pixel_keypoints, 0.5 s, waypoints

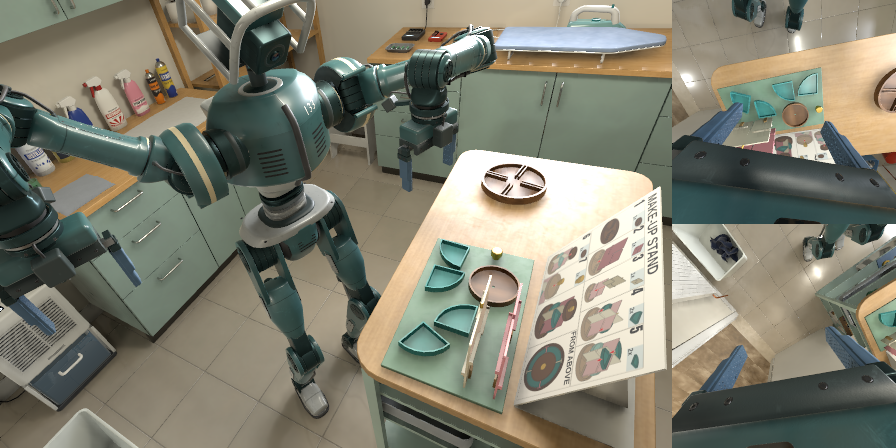R -347 108 556, 14 74 66, 78 -49 38, 110. L 189 -108 802, 14 74 65, 78 -49 39, 110. Base. Camera 1667, -14 -74 -65

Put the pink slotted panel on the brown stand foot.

R203522501 L591340501 B521469501
